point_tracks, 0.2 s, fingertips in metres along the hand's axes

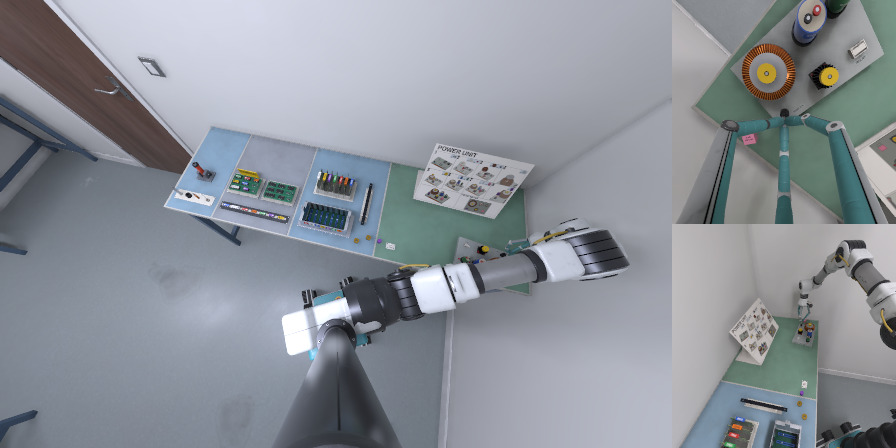R 789 128 1009, 0 36 93, -1 -93 36, 2, tips 0 -6 199, 6 4 199, -8 5 199. Base. Camera 1927, -1 -36 -93
0: (532.0, 244.3, 0.897)
1: (511.0, 253.9, 1.005)
2: (509.6, 249.1, 1.013)
3 thumb: (0.000, -0.006, 0.199)
4 index: (0.006, 0.004, 0.199)
5 middle: (-0.008, 0.005, 0.199)
base: (0.000, 0.000, 0.000)

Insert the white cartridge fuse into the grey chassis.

0: (531.7, 244.2, 0.899)
1: (510.8, 253.6, 1.007)
2: (509.5, 249.3, 1.014)
3 thumb: (0.000, -0.001, 0.197)
4 index: (-0.002, 0.001, 0.196)
5 middle: (0.000, 0.001, 0.196)
